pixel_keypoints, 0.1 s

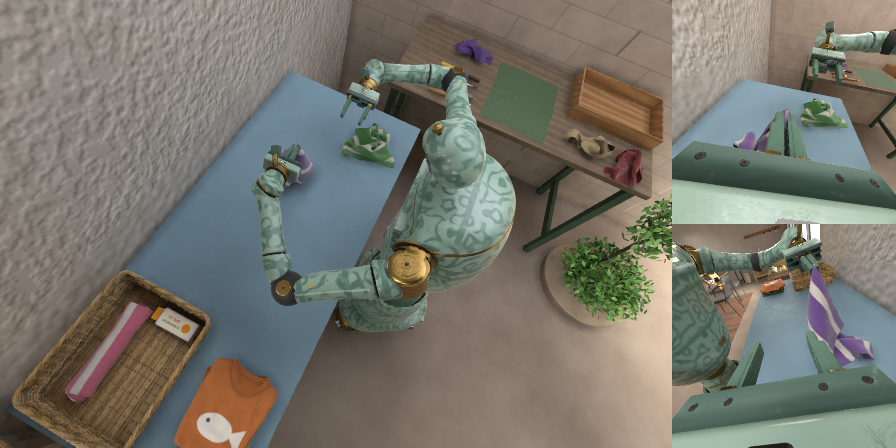R 58 -388 1188, -44 88 -18, -90 -43 10, 60. L -137 -245 1071, 29 -69 66, 91 40 2, 3. Base. Camera 1148, 12 -42 -90

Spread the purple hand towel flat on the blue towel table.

R529301500 L440415473460388477457384477 B500500500
